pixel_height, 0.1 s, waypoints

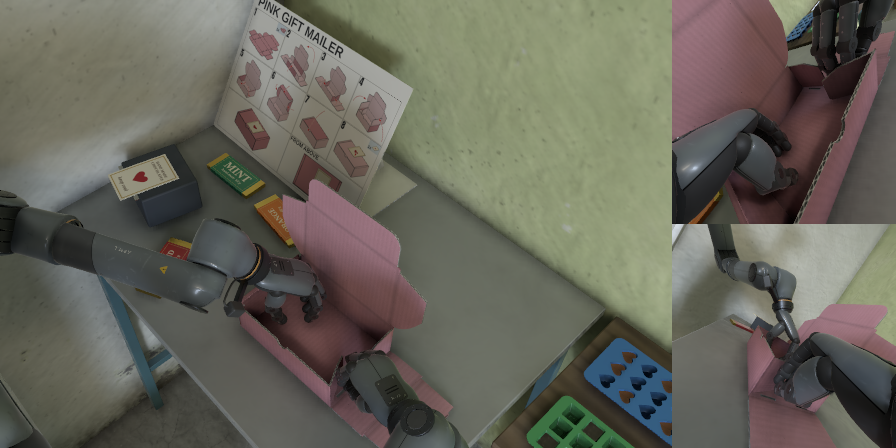R 16 986 535, -35 81 47, -35 -57 74, 0, tips 17 40 123, 24 51 124, 6 50 124, -13 51 121. L -72 1005 673, -1 100 0, -97 -1 -26, 27, tips 17 -25 124, 25 -68 124, 6 -69 125, -15 -70 121. Base. Camera 1024, 0 75 66, 100 0 0

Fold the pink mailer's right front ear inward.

R343375035498497505501t501503499i500498499m500500500r499501500 L293320001499500503511t499503501i501486502m500497502r500500500 B500500500
